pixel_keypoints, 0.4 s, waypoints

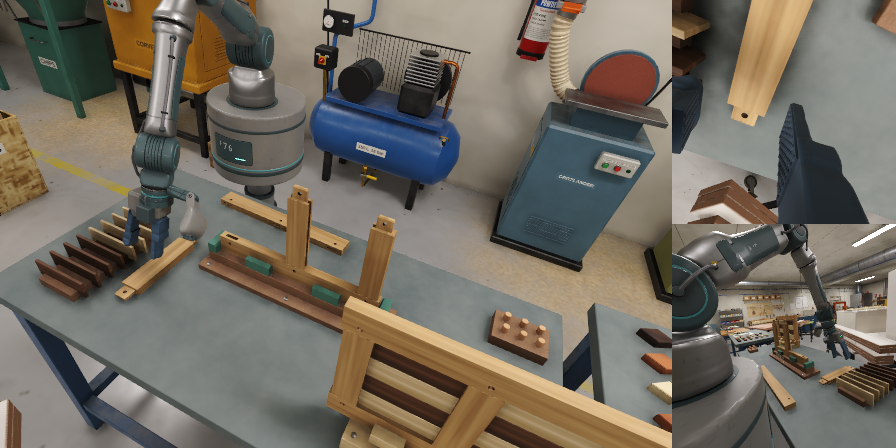R -431 66 923, -23 87 44, 93 33 -17, 60. Base. Camera 1535, 10 -77 -63

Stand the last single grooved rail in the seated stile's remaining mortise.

R320498538307553537331571529 B500500500
